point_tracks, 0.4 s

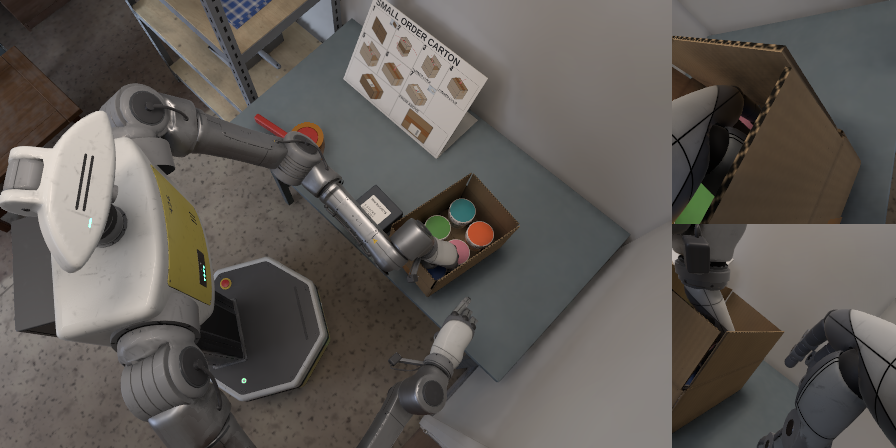R 288 222 1145, 36 -15 92, 45 -84 -31, 52, tips 11 4 134, 16 98 136, 7 47 80, -11 43 71. L 265 120 1305, -10 33 94, -99 -3 -10, 52, tips 11 -5 134, 16 -98 135, 7 -48 72, -11 -45 64. Base. Camera 1374, -7 -32 -95
0: (448.5, 333.9, 1.035)
1: (447.6, 327.5, 1.157)
2: (463.6, 303.9, 1.134)
3: (0.011, 0.004, 0.134)
4: (0.016, 0.098, 0.136)
5: (0.007, 0.047, 0.080)
6: (-0.011, 0.043, 0.071)
10: (446.2, 255.2, 1.192)
11: (419.3, 266.8, 1.301)
12: (444.9, 267.4, 1.308)
13: (0.011, -0.005, 0.134)
14: (0.016, -0.098, 0.135)
15: (0.007, -0.048, 0.072)
16: (-0.011, -0.045, 0.064)
base: (0.000, 0.000, 0.000)

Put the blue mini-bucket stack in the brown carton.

0: (448.4, 333.9, 1.035)
1: (447.6, 327.4, 1.156)
2: (463.5, 304.0, 1.134)
5: (0.007, 0.047, 0.079)
6: (-0.011, 0.044, 0.071)
10: (449.5, 248.9, 1.142)
11: (421.3, 261.6, 1.251)
12: (447.8, 262.2, 1.258)
14: (0.017, -0.098, 0.135)
